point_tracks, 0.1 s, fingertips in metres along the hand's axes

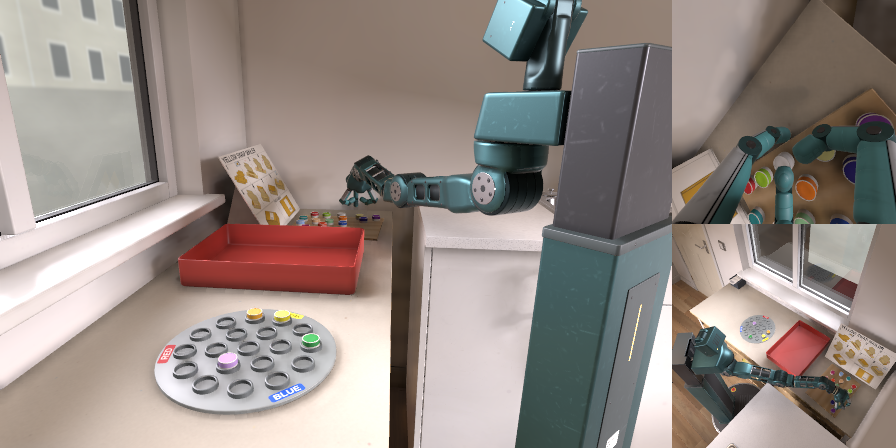R 75 -75 1582, -6 68 73, 11 73 -67, 10, tips 0 0 152, 17 10 112, -17 10 112. Base. Camera 1239, -1 -96 -27
0: (358.4, 178.5, 1.495)
1: (354.6, 200.2, 1.592)
2: (355.8, 205.7, 1.573)
3 thumb: (0.000, 0.000, 0.152)
4 index: (0.017, 0.010, 0.112)
5 middle: (-0.017, 0.010, 0.112)
base: (0.000, 0.000, 0.000)

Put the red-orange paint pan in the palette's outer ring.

0: (358.6, 183.0, 1.498)
1: (354.7, 203.9, 1.597)
2: (355.8, 209.6, 1.577)
3 thumb: (0.000, 0.000, 0.153)
5 middle: (-0.017, 0.010, 0.113)
